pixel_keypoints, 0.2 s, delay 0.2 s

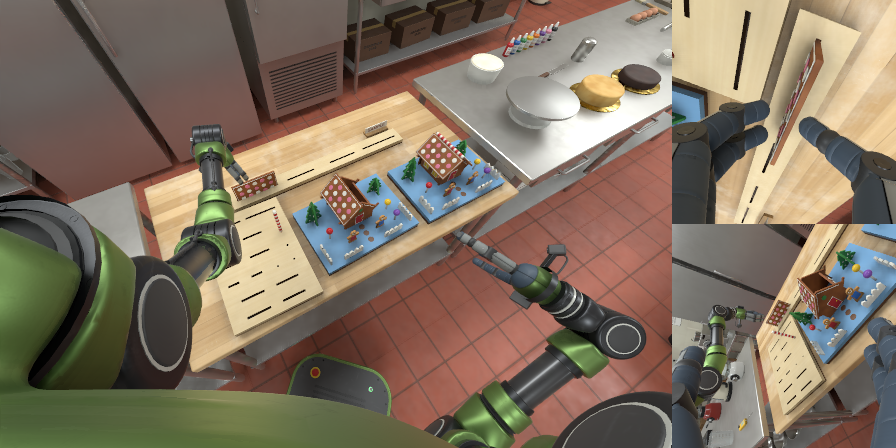R 285 53 581, -57 -45 69, 60 35 72, 126, tips 0 -75 146, 12 74 147, -12 74 147. L -343 -169 1002, 23 48 85, -65 -57 50, 24, tips 0 21 145, 12 -20 146, -12 -20 147. Base. Camera 1773, 0 -51 -86

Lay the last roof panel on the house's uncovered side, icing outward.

R697588500627520500644550500t500500500 L404388545412420538416431538t500500500i500500500m500500499
